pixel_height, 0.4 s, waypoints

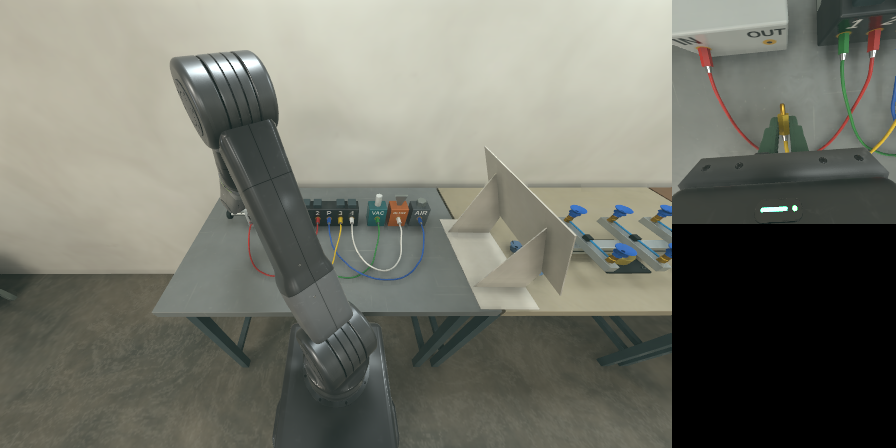R -229 598 571, 0 99 17, 100 0 0, 14. Base. Head 0 45. Camera 707, 0 70 71, 100 0 0

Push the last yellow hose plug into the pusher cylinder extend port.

R275225058500500500486 B500500500
